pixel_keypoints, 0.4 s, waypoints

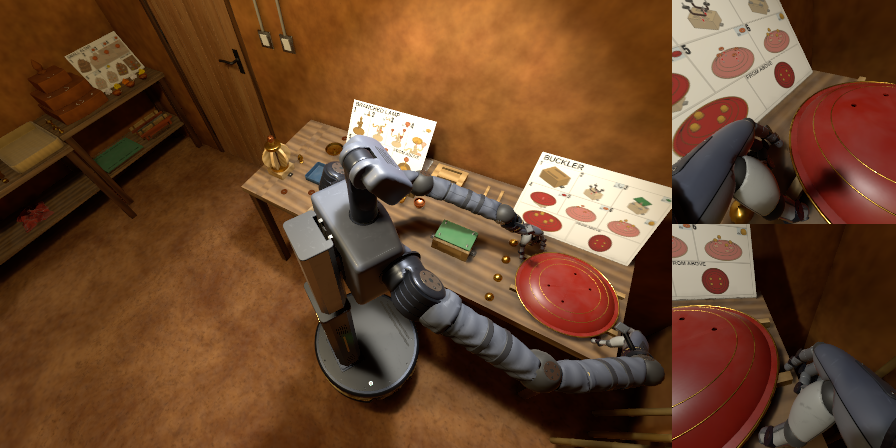R 866 355 1021, -5 17 98, 93 -34 11, 55, tips 15 0 124, 15 95 126, 6 44 74, -10 40 66, -21 39 60. L 749 104 1224, 27 87 42, -93 34 -11, 54, tips 15 1 125, 15 -94 126, 6 -44 75, -10 -40 66, -21 -39 60. Base. Camera 1165, -12 -59 -80

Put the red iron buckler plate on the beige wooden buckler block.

R802677517754673515776658515t500499500i500500500m500500501r500500501l501500500 L692504508683549508702537509t500500500i500500500m500500500r500500500l500500500 B500500500
